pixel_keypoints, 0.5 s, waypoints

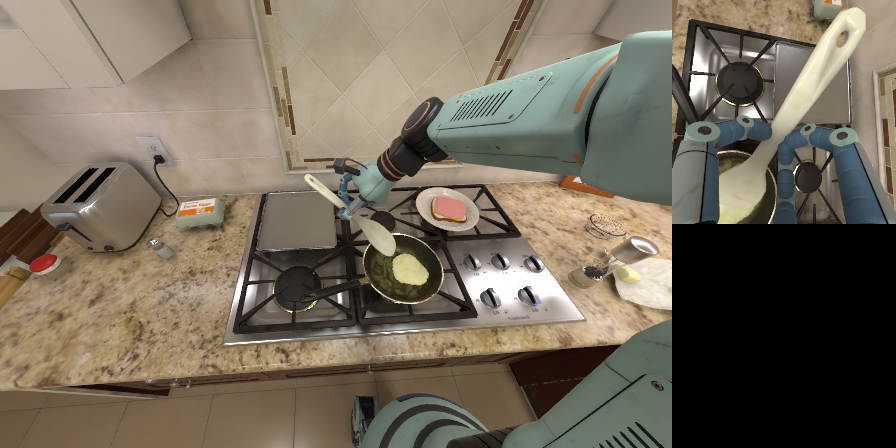R 21 -44 543, -53 41 74, 35 -69 64, 10, tips 0 -23 133, 5 6 132, -5 6 133. Base. Head 5 50. Camera 635, 0 -64 -77

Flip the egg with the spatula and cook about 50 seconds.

R524425515492471517496462508t500520488i480485478m521485477 B500500500 E499500
